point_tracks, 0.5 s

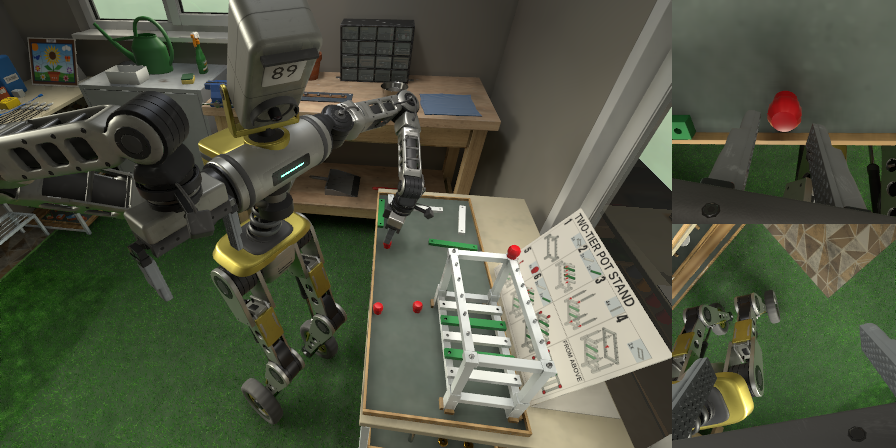R -192 58 501, 1 76 66, -62 52 -59, 110. L 176 39 1150, -18 69 70, -38 61 -70, 37. Base. Camera 844, -1 -76 -66
0: (175.1, 195.9, 0.422)
1: (236.8, 238.8, 0.539)
2: (159.3, 292.1, 0.463)
10: (399.9, 208.6, 1.065)
11: (386.1, 240.3, 1.130)
12: (390.9, 229.4, 1.169)
base: (0.000, 0.000, 0.000)

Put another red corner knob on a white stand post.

0: (175.3, 195.9, 0.422)
1: (236.9, 238.8, 0.539)
2: (159.4, 292.1, 0.463)
10: (398.3, 215.3, 1.084)
11: (384.7, 246.1, 1.149)
12: (389.4, 235.2, 1.188)
